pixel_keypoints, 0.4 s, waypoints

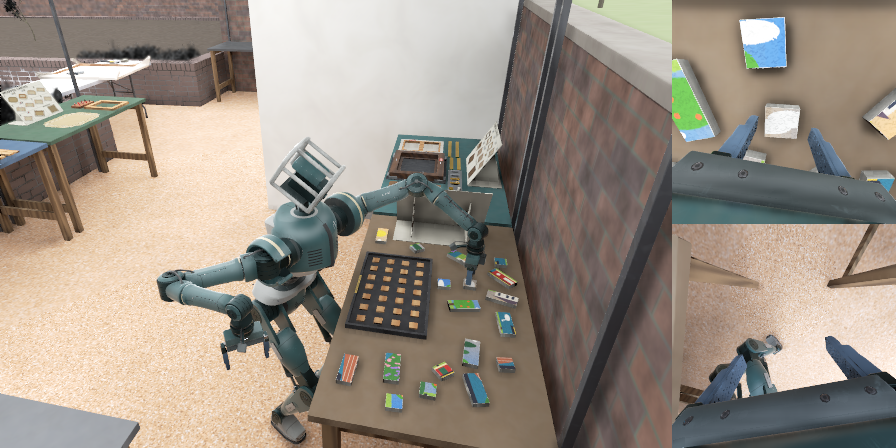R -273 416 1413, 1 86 51, -92 20 -32, 110. L 543 212 1848, 1 87 49, 43 -45 78, 70. Base. Camera 1983, -1 -86 -50

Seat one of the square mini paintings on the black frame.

R407657500 L638540500634567501632587499 B500500500
